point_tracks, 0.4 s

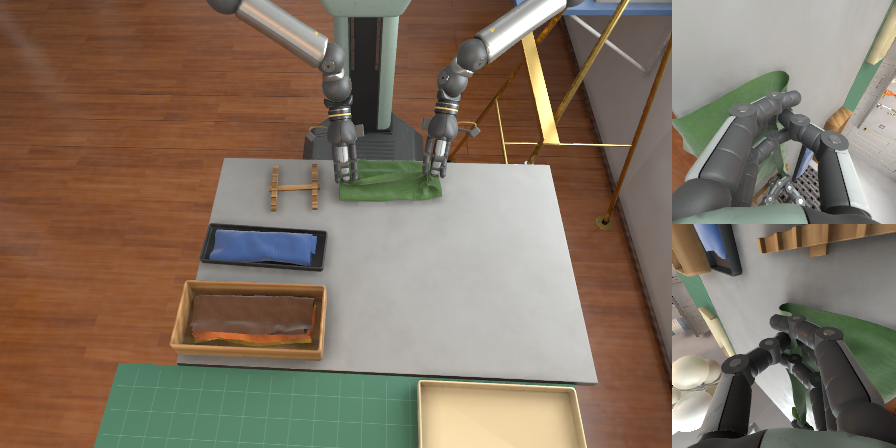R 27 -125 1315, 11 98 19, 6 -20 98, 0, tips 0 -2 143, 23 -5 143, 0 12 150, -23 -8 143. L 259 -140 1311, -16 97 20, -8 19 -98, 0, tips 0 3 143, 23 8 143, 0 -10 150, -23 7 143. Base. Camera 1870, -4 -54 -84
0: (340.5, 130.0, 1.292)
1: (345.1, 176.3, 1.305)
2: (345.4, 175.4, 1.325)
3: (0.000, -0.002, 0.143)
4: (0.023, -0.005, 0.143)
5: (0.000, 0.012, 0.150)
6: (-0.023, -0.008, 0.143)
10: (442.3, 124.2, 1.286)
11: (433.6, 170.3, 1.301)
12: (432.7, 169.6, 1.321)
13: (0.000, 0.003, 0.143)
14: (0.023, 0.008, 0.143)
15: (0.000, -0.010, 0.150)
16: (-0.023, 0.007, 0.143)
base: (0.000, 0.000, 0.000)

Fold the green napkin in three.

0: (340.6, 129.5, 1.296)
1: (344.9, 175.6, 1.309)
2: (345.3, 174.8, 1.328)
3: (0.000, 0.010, 0.136)
5: (0.000, -0.005, 0.142)
6: (-0.023, -0.007, 0.143)
10: (441.6, 124.2, 1.291)
11: (433.2, 170.2, 1.305)
12: (432.3, 169.6, 1.324)
13: (0.000, -0.008, 0.137)
15: (0.000, 0.008, 0.142)
base: (0.000, 0.000, 0.001)
